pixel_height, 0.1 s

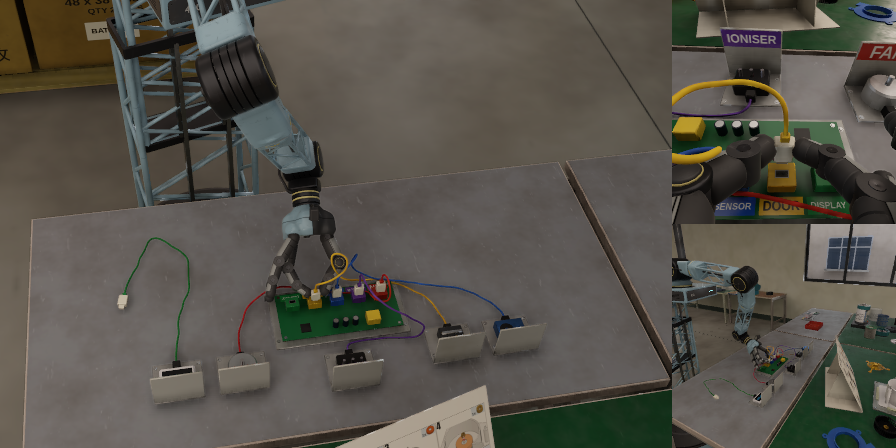R 18 1496 1183, 13 49 -86, -99 0 -15, 13, tips 0 -19 175, 30 95 176, 0 17 177, -30 96 176. Camera 1569, 3 74 67, 100 -4 0

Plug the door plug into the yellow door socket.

R314285072500500500488t500521490i500501500m500468484r500500500
